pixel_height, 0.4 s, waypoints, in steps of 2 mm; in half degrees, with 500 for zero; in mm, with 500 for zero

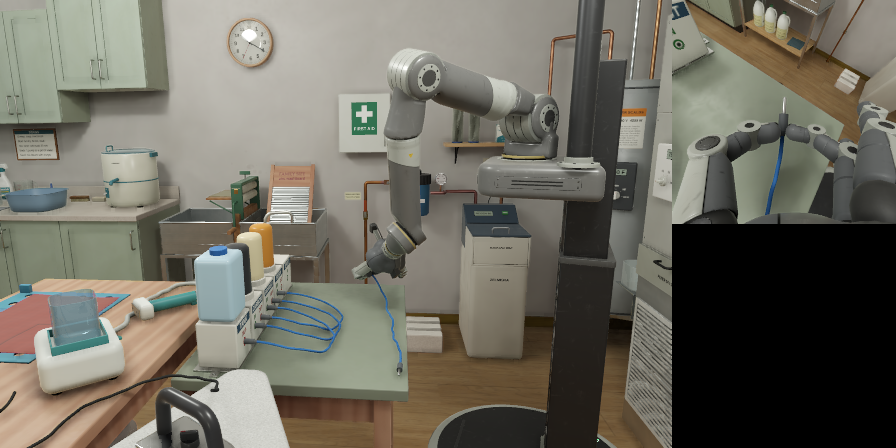R 99 471 1451, -27 61 74, 90 -12 43, 5, tips 0 -16 158, 30 103 173, 0 12 160, -30 95 176. Camera 1276, 0 21 98, 100 2 0

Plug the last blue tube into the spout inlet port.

R361270404505467502495t500511494i500495502m500482490r500499500
